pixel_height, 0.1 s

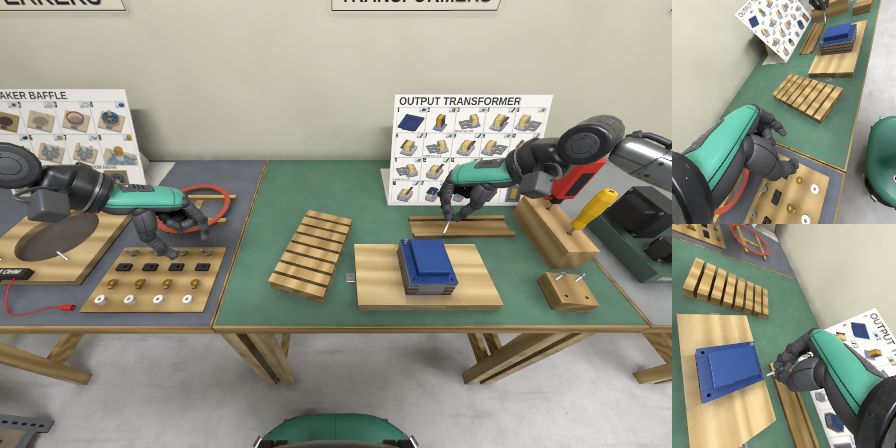R 236 352 356, 1 100 1, -71 0 70, 0, tips 15 40 124, 24 52 126, 6 57 125, -10 41 63, -21 40 57. L -265 350 280, 12 99 -12, -70 -1 -71, 26, tips 15 -18 125, 15 -75 126, 6 -43 74, -10 -40 66, -22 -39 60. Base. Head 0 42. Camera 516, 0 73 68, 100 0 0

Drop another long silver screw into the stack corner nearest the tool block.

R452216155500500500500t501503499i500499499m500499499r500500500l500500500 L187242165500500500499t500500500i500500500m500500500l500500500 B500500500
